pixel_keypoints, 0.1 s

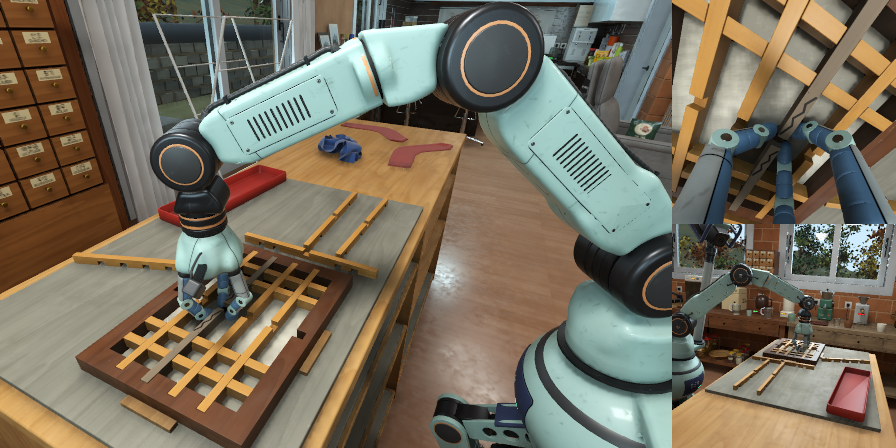R -181 133 554, -2 87 50, -91 -22 34, 16, tips 0 -17 146, 13 8 146, -13 8 146. Base. Camera 1275, 3 -87 -49

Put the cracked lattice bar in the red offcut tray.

R373530501390628506380622496t500505498i497497499m503497498
